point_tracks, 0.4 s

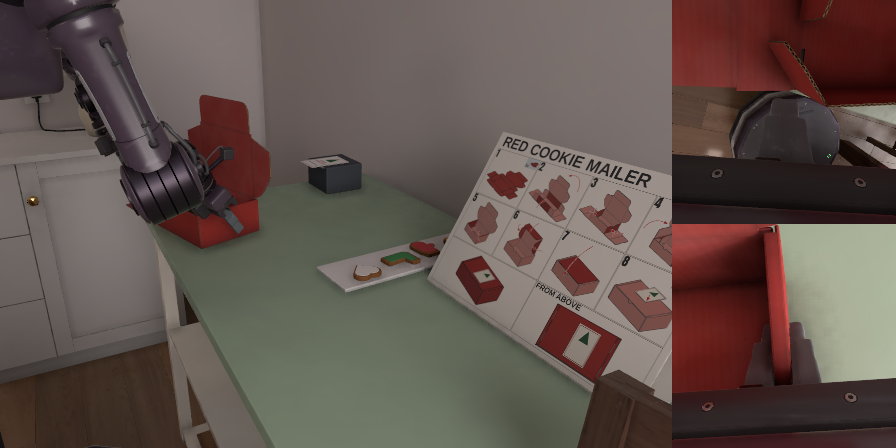R -222 4 1214, 41 62 66, 69 26 -68, 9. L -477 -109 1316, 38 90 23, 64 -7 -77, 0. Base. Camera 475, 0 -93 -37
0: (202.7, 188.6, 1.134)
1: (230.3, 223.1, 1.224)
2: (237.7, 226.6, 1.204)
10: (111.1, 130.0, 1.288)
11: (136.4, 176.6, 1.308)
12: (133.3, 177.7, 1.324)
base: (0.000, 0.000, 0.000)

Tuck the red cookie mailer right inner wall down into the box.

0: (202.6, 191.3, 1.136)
1: (232.0, 225.2, 1.223)
2: (237.1, 227.7, 1.210)
10: (127.3, 143.7, 1.307)
11: (146.4, 191.6, 1.320)
12: (143.1, 192.5, 1.336)
